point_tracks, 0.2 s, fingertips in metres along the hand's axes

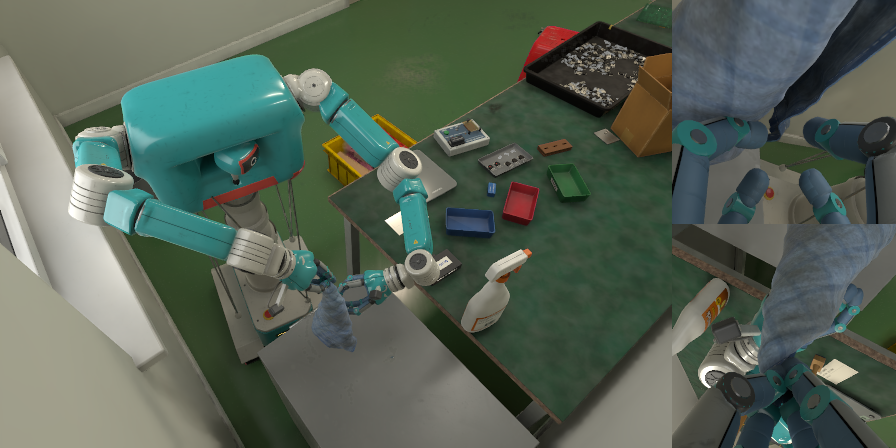R -19 121 911, 62 34 71, -25 -78 58, 0, tips 0 -2 123, 6 0 128, 0 4 127, -7 0 128. L 14 187 1055, -88 40 26, -46 -55 -70, 33, tips 0 24 123, 22 0 122, 0 -22 123, -22 0 122. Camera 1756, -5 -62 -79
0: (286.5, 264.7, 0.826)
1: (327.1, 283.8, 0.905)
2: (324.9, 275.7, 0.917)
3 thumb: (0.000, -0.002, 0.123)
4 index: (0.006, 0.000, 0.128)
5 middle: (0.000, 0.004, 0.127)
6 ring: (-0.007, 0.000, 0.128)
10: (385.1, 281.2, 1.023)
11: (335.9, 294.1, 1.036)
12: (345.5, 303.2, 1.073)
13 thumb: (0.000, 0.024, 0.123)
14 index: (0.022, 0.000, 0.122)
15 middle: (0.000, -0.022, 0.123)
16 ring: (-0.022, 0.000, 0.122)

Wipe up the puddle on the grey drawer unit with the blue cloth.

0: (286.5, 264.7, 0.826)
1: (327.1, 283.7, 0.905)
2: (324.9, 275.7, 0.917)
3 thumb: (0.000, 0.027, 0.099)
4 index: (-0.041, 0.000, 0.083)
5 middle: (0.000, -0.043, 0.083)
6 ring: (0.040, 0.000, 0.082)
10: (385.1, 281.2, 1.023)
11: (337.1, 295.2, 1.040)
12: (344.5, 302.2, 1.069)
13 thumb: (0.000, 0.018, 0.121)
14 index: (0.013, 0.000, 0.119)
15 middle: (0.000, -0.012, 0.119)
16 ring: (-0.013, 0.000, 0.119)
